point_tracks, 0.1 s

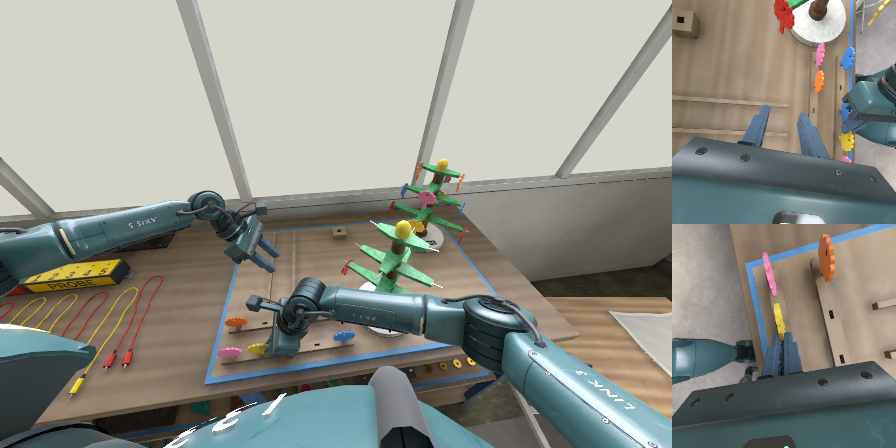R -155 288 530, -49 71 50, -13 -63 76, 3. L -167 97 592, 53 65 54, 0 64 -77, 40. Base. Camera 618, 0 -77 -64
0: (289.5, 320.0, 0.469)
1: (269.2, 350.1, 0.521)
2: (270.2, 339.8, 0.539)
10: (236.7, 231.0, 0.526)
11: (269.1, 268.7, 0.569)
12: (273.9, 251.4, 0.614)
base: (0.000, 0.000, 0.000)

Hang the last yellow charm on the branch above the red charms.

0: (289.2, 319.1, 0.467)
1: (268.9, 348.6, 0.520)
2: (269.8, 339.7, 0.535)
